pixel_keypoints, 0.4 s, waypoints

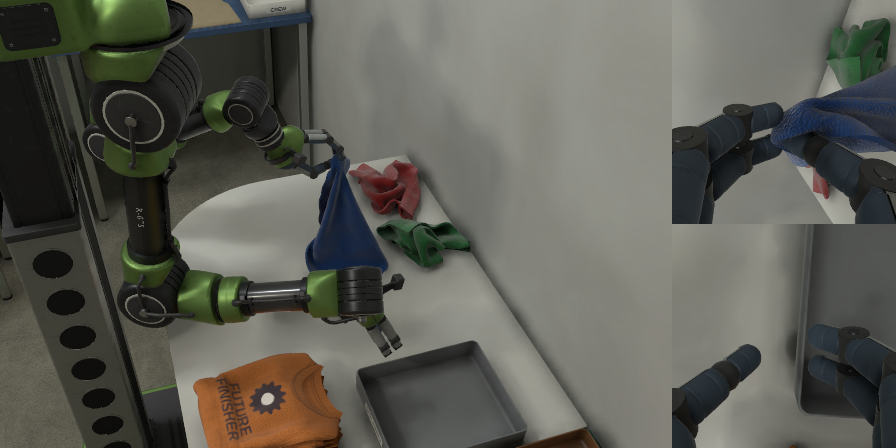R 87 211 1366, 36 63 69, 45 53 -72, 30, tips 0 -24 146, 12 23 146, -12 23 146. L -1 -136 1516, 86 15 48, -35 86 36, 0, tips 0 6 142, 12 -9 145, -12 -8 144. Base. Camera 1152, 0 -76 -65

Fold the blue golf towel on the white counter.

R524600489539641492553669488t500499500i500500500m500500500 L446371490t500478486i500520490m500518491
